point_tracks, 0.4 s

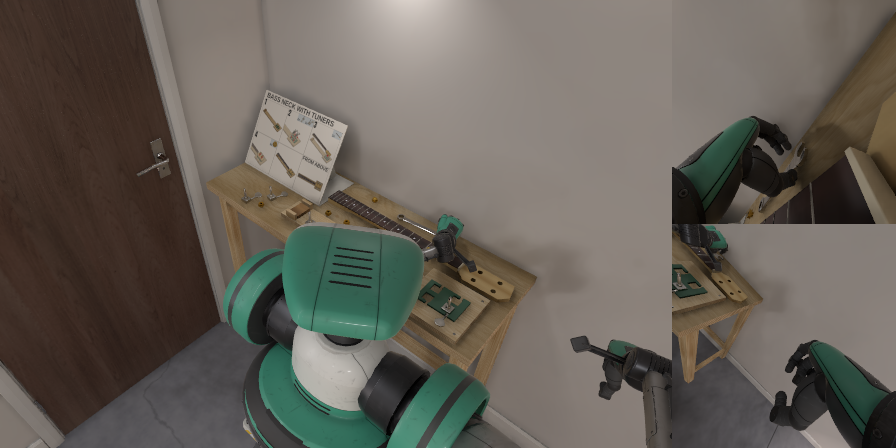R 527 306 901, 1 76 65, 49 -57 66, 18, tips 17 24 106, 17 70 108, 7 43 74, -10 41 66, -21 39 59. L 357 36 1495, -10 19 98, -61 76 -21, 29, tips 15 -25 124, 24 -68 125, 6 -69 125, -10 -41 62, -22 -40 56. Base. Camera 1890, 0 -76 -65
0: (628.0, 343.2, 0.822)
1: (601.8, 386.5, 0.888)
2: (603.9, 371.3, 0.913)
3: (0.017, 0.024, 0.106)
4: (0.017, 0.070, 0.108)
5: (0.007, 0.043, 0.074)
6: (-0.010, 0.041, 0.066)
7: (-0.021, 0.039, 0.059)
10: (457.7, 227.3, 1.378)
11: (440.1, 239.8, 1.490)
12: (448.5, 228.2, 1.501)
13: (0.015, -0.025, 0.124)
14: (0.024, -0.068, 0.125)
15: (0.006, -0.069, 0.125)
16: (-0.010, -0.041, 0.062)
17: (-0.022, -0.040, 0.056)
base: (0.000, 0.000, 0.000)

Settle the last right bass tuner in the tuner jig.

0: (628.0, 343.2, 0.822)
1: (601.8, 386.6, 0.888)
2: (603.9, 371.2, 0.913)
3: (0.016, 0.024, 0.106)
4: (0.018, 0.070, 0.108)
5: (0.007, 0.043, 0.073)
7: (-0.021, 0.040, 0.059)
10: (457.0, 224.0, 1.379)
11: (439.3, 239.9, 1.486)
12: (447.7, 228.9, 1.500)
13: (0.015, -0.024, 0.124)
16: (-0.010, -0.041, 0.065)
17: (-0.022, -0.040, 0.059)
